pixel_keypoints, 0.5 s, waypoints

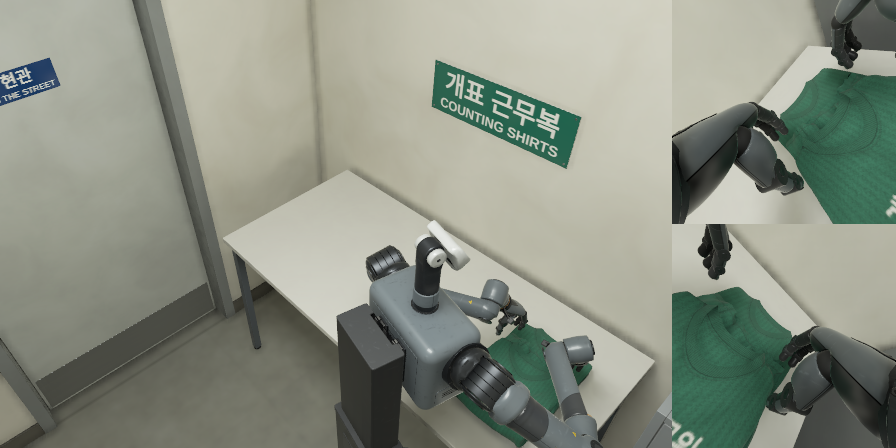R 725 464 1761, -6 82 56, 60 -42 68, 55, tips 17 11 124, 27 82 125, 6 83 124, -16 83 121. L 582 350 1873, -6 78 62, -90 22 -37, 66, tips 16 -5 124, 27 -87 125, 6 -88 125, -16 -88 121. Base. Camera 1668, -4 -75 -65

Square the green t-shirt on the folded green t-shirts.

R735689516720736517727718513t500500500i500500500m500500500r500501500 L678629515661670515678660513t500500500i500500500m500500500r500500500 B500500500
